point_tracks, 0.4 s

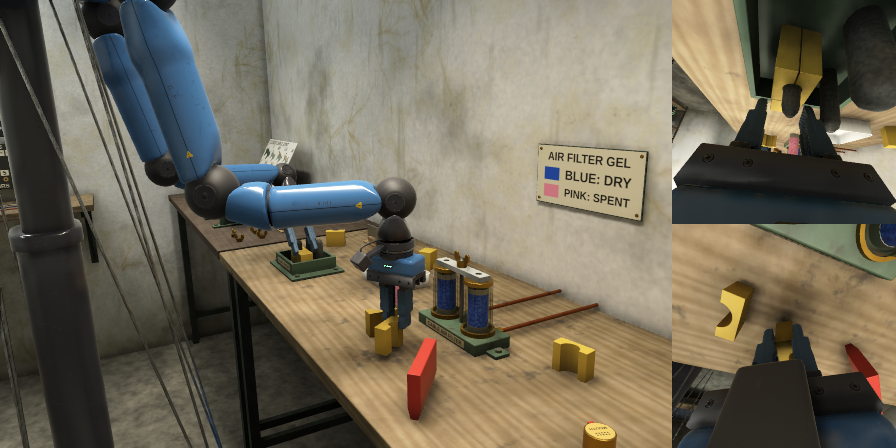R 111 173 959, 4 97 23, 80 11 -59, 23. L -84 65 1399, 29 89 -34, 91 -14 39, 42. Base. Camera 451, -5 -97 -23
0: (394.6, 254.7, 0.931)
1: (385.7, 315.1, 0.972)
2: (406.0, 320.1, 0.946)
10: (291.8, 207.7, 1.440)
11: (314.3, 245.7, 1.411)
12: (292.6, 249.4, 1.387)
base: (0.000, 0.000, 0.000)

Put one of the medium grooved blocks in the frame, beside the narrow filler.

0: (387.9, 222.0, 0.946)
1: (385.3, 283.7, 0.981)
2: (393.4, 286.1, 0.966)
10: (288.8, 189.0, 1.435)
11: (312.4, 227.1, 1.419)
12: (291.2, 231.8, 1.394)
